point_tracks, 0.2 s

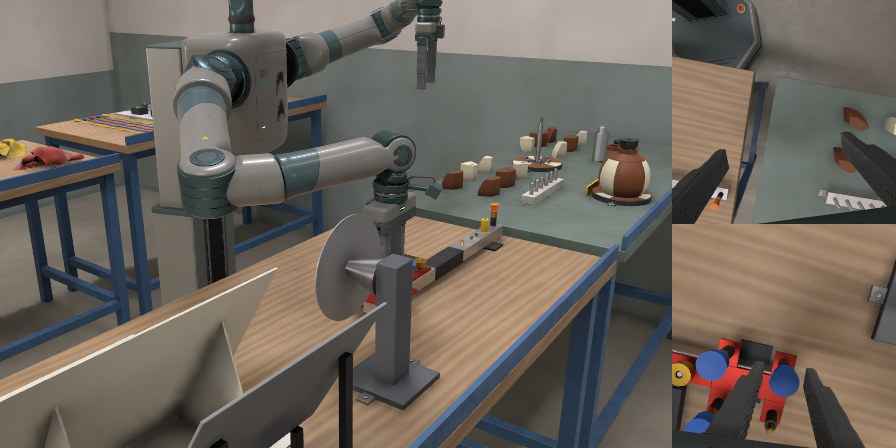R 104 109 1352, 0 94 33, -53 28 -80, 46. L 259 -410 1978, 0 94 34, 31 -32 89, 128. Base. Camera 648, -1 -94 -33
0: (389.3, 221.0, 1.312)
1: (395.7, 272.9, 1.379)
2: (379.9, 284.6, 1.326)
10: (426.8, 37.5, 1.938)
11: (430.0, 77.2, 2.044)
12: (419.9, 84.2, 1.912)
base: (0.000, 0.000, 0.000)

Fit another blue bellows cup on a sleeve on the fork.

0: (389.4, 220.9, 1.311)
1: (396.9, 271.9, 1.381)
2: (379.2, 285.2, 1.322)
10: (426.8, 37.6, 1.938)
11: (430.0, 77.3, 2.044)
12: (419.9, 84.3, 1.912)
